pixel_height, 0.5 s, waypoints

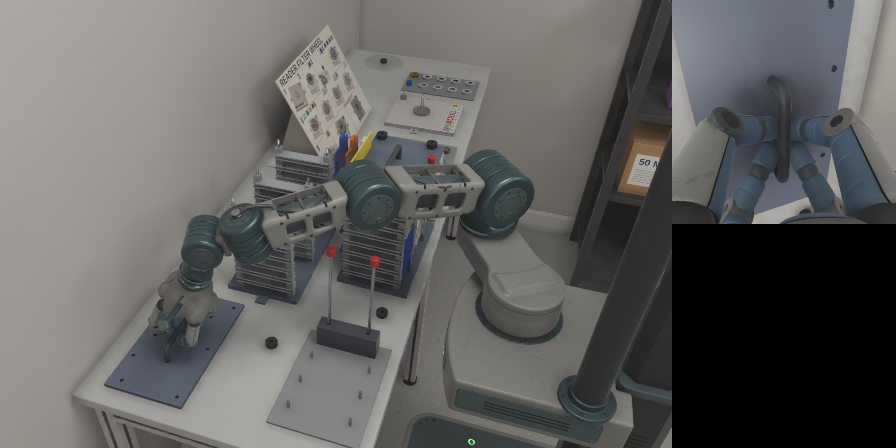R -300 907 825, -33 94 11, -41 -24 88, 15, tips 0 -17 157, 17 0 157, 0 17 157, -18 0 157. Base. Camera 951, 0 62 79, 100 -1 0

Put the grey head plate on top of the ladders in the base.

R176307105500500501485t500518489i472500481m500473483r528500482 B500500500
